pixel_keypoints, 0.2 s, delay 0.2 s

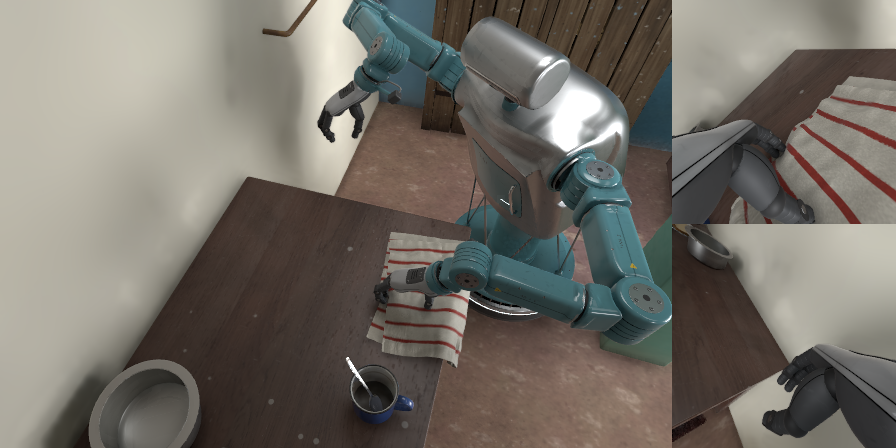R 18 -215 1100, 5 62 78, -99 11 -3, 40, tips 15 19 124, 21 74 125, 4 74 125. L 153 165 993, 5 62 78, 96 18 -20, 79, tips 15 0 124, 21 -94 125, 4 -95 125. Camera 903, -5 -62 -78

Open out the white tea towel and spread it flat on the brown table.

R504303500516364500495368500t500500500i500500500m500500500 L585573497603625496557609498t500500500i500499500m500502500
